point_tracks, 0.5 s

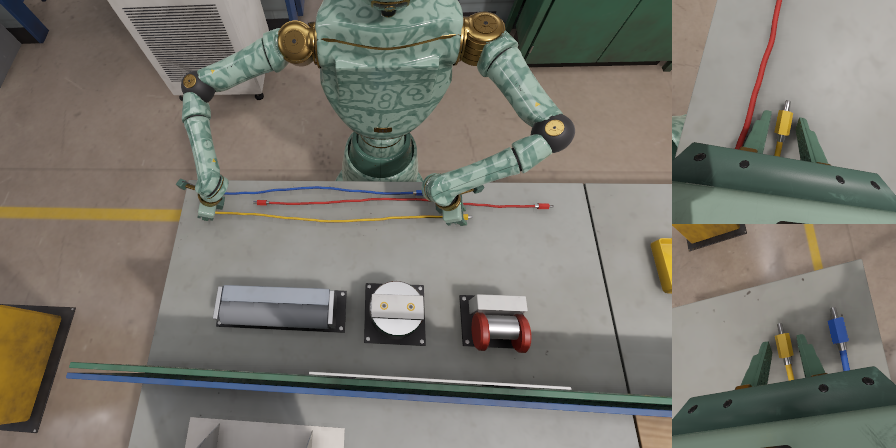R -426 -41 1231, -37 32 87, 5 -93 37, 36. L 389 -25 1152, 55 33 76, -6 93 -36, 36. Base. Camera 1104, -8 -37 -92
0: (208.6, 196.4, 1.127)
1: (204.2, 218.3, 1.221)
2: (207.3, 202.8, 1.241)
10: (448.8, 200.1, 1.060)
11: (461.8, 223.3, 1.142)
12: (460.7, 206.6, 1.162)
base: (0.000, 0.000, 0.000)

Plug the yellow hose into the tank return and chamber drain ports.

0: (207.9, 195.4, 1.120)
1: (204.7, 212.4, 1.221)
2: (205.8, 206.9, 1.229)
10: (449.0, 199.3, 1.054)
11: (461.7, 217.3, 1.142)
12: (461.3, 211.3, 1.149)
